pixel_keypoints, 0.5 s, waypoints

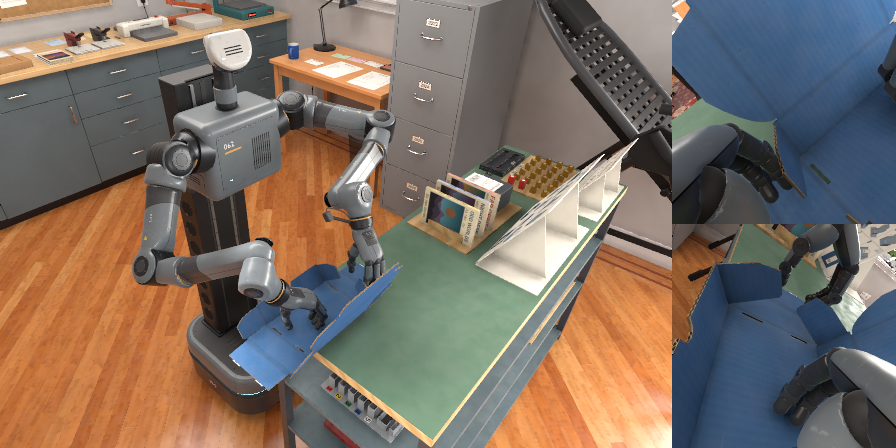R -88 246 1194, -1 81 58, 92 -23 33, 45, tips 17 16 124, 26 77 125, 6 78 124, -15 78 121. L 62 142 1289, -20 79 59, -58 -58 58, 45, tips 17 -16 123, 26 -78 125, 6 -77 125, -15 -78 121. Base. Camera 1786, 1 -81 -59

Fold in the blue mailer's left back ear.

R463601509452657509477644511t500503499i501507501m500500500r500500500 L513546469501588469516610465t500501500i500500500m500500500r500500500 B500500500
